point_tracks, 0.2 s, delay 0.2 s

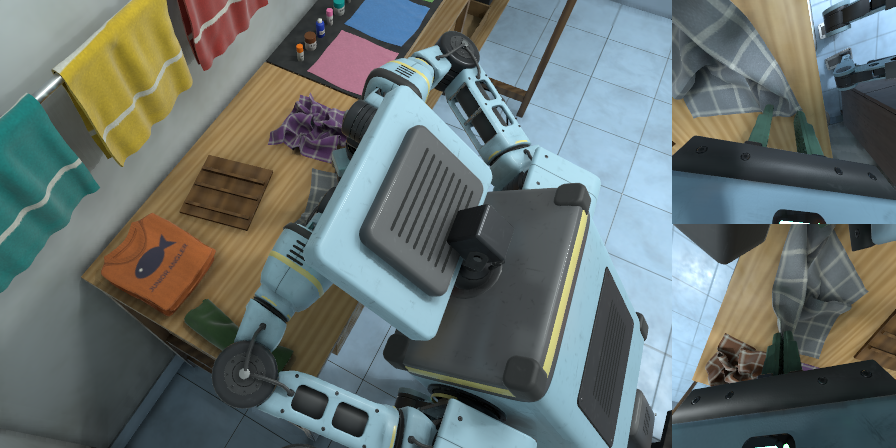R 47 -83 1077, -4 44 90, -95 25 -17, 3. L 15 78 1052, 2 47 88, 50 76 -42, 30. Base. Camera 1811, -2 -48 -88
0: (361.9, 152.6, 0.969)
1: (362.0, 183.1, 1.079)
2: (352.0, 185.6, 1.075)
10: (341.8, 234.2, 0.946)
11: (348.1, 269.7, 1.042)
12: (336.0, 250.8, 1.063)
base: (0.000, 0.000, 0.000)

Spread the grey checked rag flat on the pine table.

0: (362.0, 152.5, 0.969)
1: (362.3, 183.0, 1.079)
2: (351.8, 185.7, 1.075)
10: (341.3, 236.2, 0.946)
11: (350.2, 269.5, 1.043)
12: (332.8, 254.6, 1.060)
